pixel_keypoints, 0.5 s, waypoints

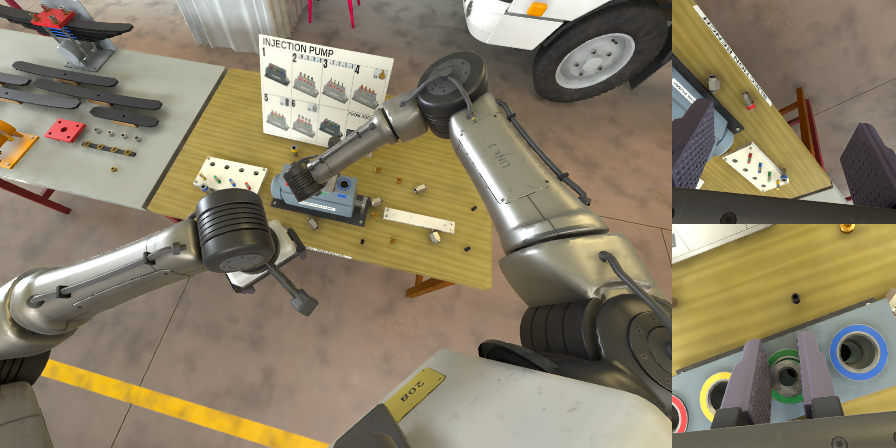R -25 -145 716, 28 -28 92, 91 39 -15, 23. L -111 74 431, 0 38 93, -82 53 -22, 94. Base. Camera 786, 0 -38 -93

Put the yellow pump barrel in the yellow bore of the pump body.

R476431500482420501499430499 L415531500 B500500500
